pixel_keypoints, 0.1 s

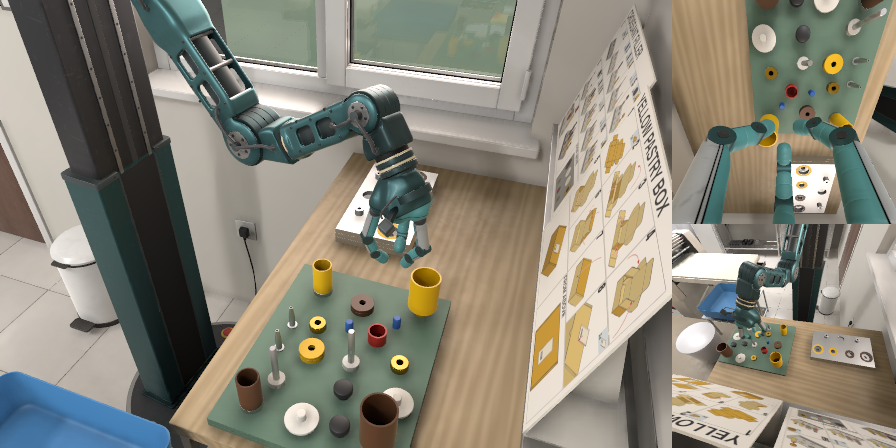R 100 48 867, 0 79 61, -65 -46 60, 26, tips 0 -21 152, 18 11 153, -18 11 153. Base. Camera 810, -1 -79 -61

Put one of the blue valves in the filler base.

R570445518577543516553524517t500500500i500500500m500500500 B500500500
